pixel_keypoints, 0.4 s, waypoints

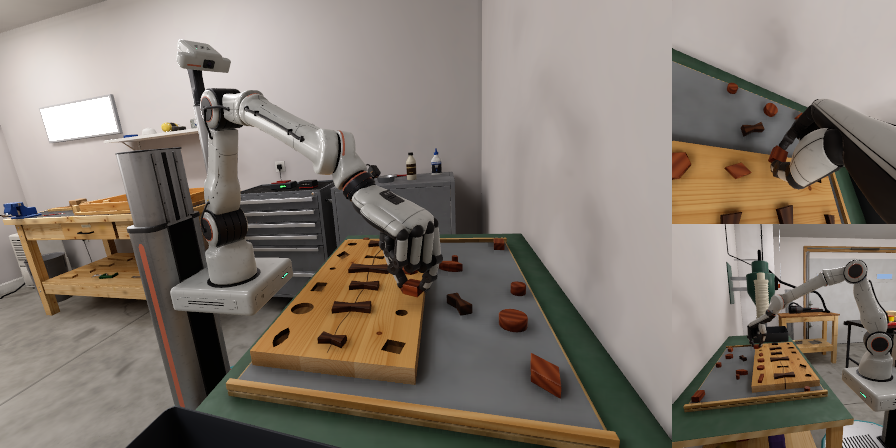R 147 107 646, 15 96 22, 76 3 -65, 12, tips 22 44 176, 22 89 178, 9 64 89, -15 61 79, -31 59 72. Base. Camera 369, -10 -96 -25

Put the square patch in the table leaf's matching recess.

R553515357556617357567618369t500513496i502487496m500500500r500501500l501499501 B500500500
